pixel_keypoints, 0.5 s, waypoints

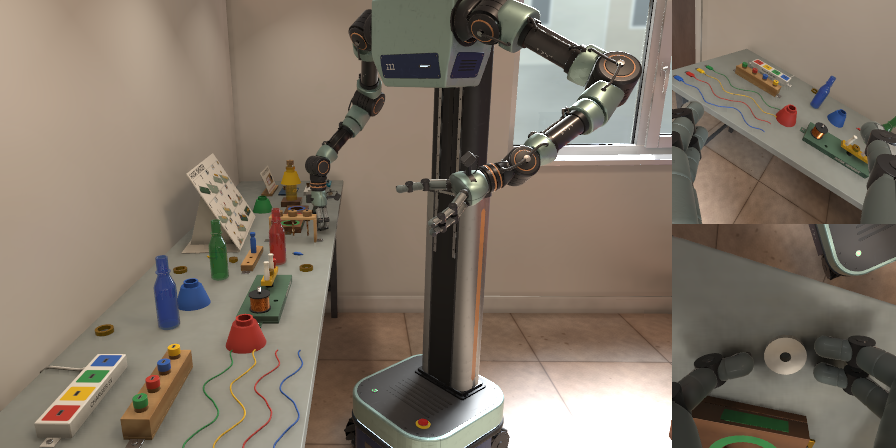R -61 16 1972, 2 96 29, 28 27 -92, 45, tips 0 -32 130, 12 30 130, -12 30 130. L 169 -36 1086, -92 36 -14, -33 -55 77, 126, tips 0 75 145, 12 -74 147, -12 -74 147. Base. Camera 577, -2 -96 -28

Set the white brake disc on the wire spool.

R482460501480504498485511503t500503500i500498500m500498500 L633441500566446500598502500 B500500500
